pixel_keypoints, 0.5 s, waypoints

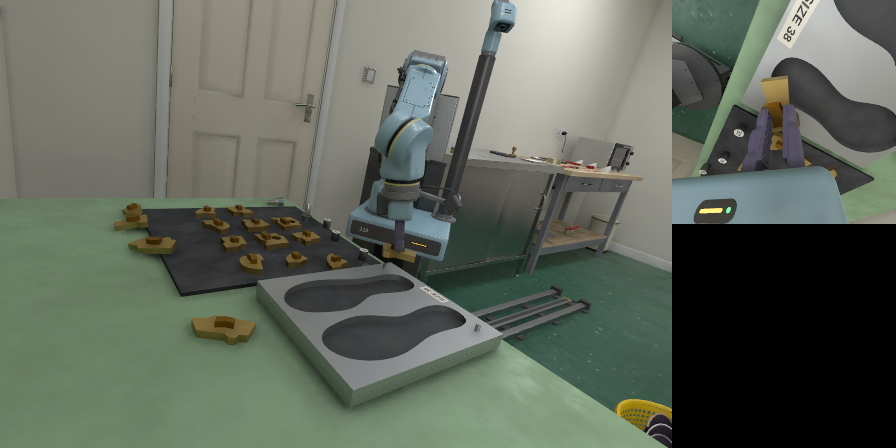R 118 37 722, 1 96 29, -17 29 -94, 13. Camera 336, 17 -94 -31

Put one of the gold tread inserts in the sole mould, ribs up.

R599467384596572364589575384
